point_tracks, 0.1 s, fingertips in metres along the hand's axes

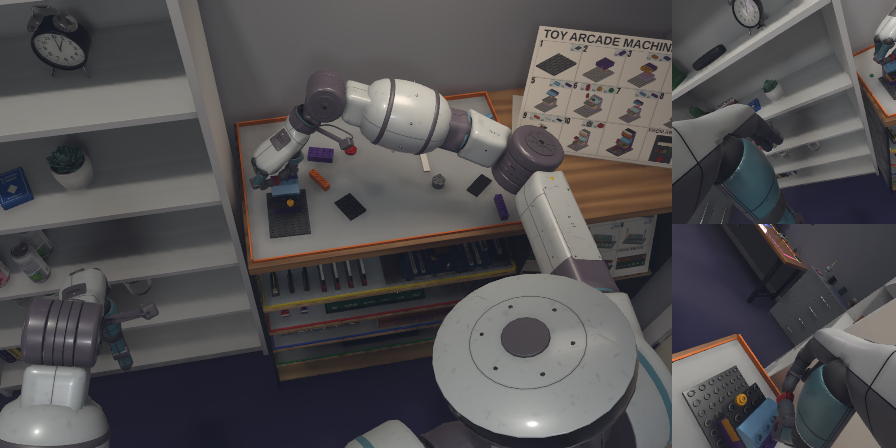R -138 -99 1357, -13 42 90, -86 41 -31, 2, tips 24 41 133, 27 73 135, 9 55 79. L -369 163 982, 0 55 83, 47 73 -49, 119, tips 21 14 152, 30 -130 154, 6 -130 154. Camera 1183, 0 -55 -83
0: (276.1, 151.7, 1.249)
1: (278.4, 177.5, 1.361)
2: (269.8, 181.3, 1.354)
3 thumb: (0.024, 0.041, 0.133)
4 index: (0.027, 0.073, 0.135)
5 middle: (0.009, 0.055, 0.079)
10: (84.4, 288.6, 0.882)
11: (122.9, 358.0, 0.949)
12: (98.2, 289.0, 1.016)
13 thumb: (0.021, 0.014, 0.152)
14 index: (0.030, -0.130, 0.154)
15 middle: (0.006, -0.130, 0.154)

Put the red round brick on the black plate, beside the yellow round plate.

0: (275.9, 164.5, 1.245)
1: (277.2, 190.2, 1.356)
2: (269.8, 194.4, 1.348)
3 thumb: (0.025, 0.045, 0.131)
4 index: (0.028, 0.069, 0.133)
5 middle: (0.009, 0.055, 0.078)
10: (84.3, 288.5, 0.882)
11: (122.8, 358.0, 0.948)
12: (98.1, 288.9, 1.016)
